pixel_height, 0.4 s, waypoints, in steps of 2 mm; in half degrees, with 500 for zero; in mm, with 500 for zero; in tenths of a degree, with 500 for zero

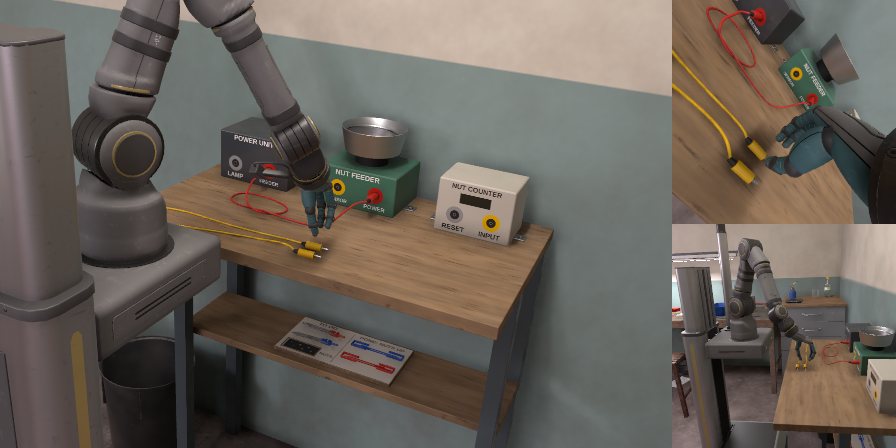R 6 532 1205, 10 99 -4, 37 0 93, 24, tips 12 21 104, 17 58 105, 3 58 105. Base. Camera 1381, 3 40 92, 100 -7 0

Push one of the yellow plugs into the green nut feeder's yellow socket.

R313231417500501500499t500500500i500500500m500500500 B500500500
